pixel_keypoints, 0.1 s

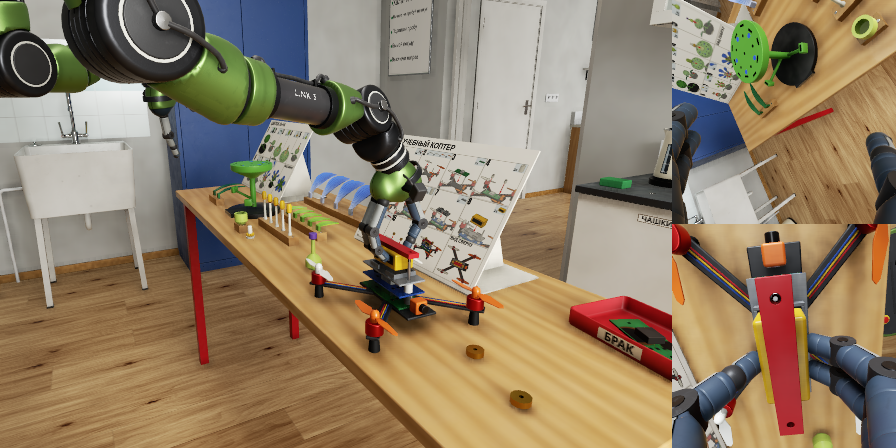R 98 43 775, -1 96 27, -91 10 -40, 31, tips 0 -24 145, 12 24 146, -12 24 146. L -389 -247 1173, 22 48 85, -21 87 -44, 126, tips 0 75 145, 12 -74 147, -12 -74 147. Base. Camera 1148, -1 -96 -27

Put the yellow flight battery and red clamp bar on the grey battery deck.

R562433509565535497547538504t500515495i500486496m500487496 L325307500340391500360325500 B500500500
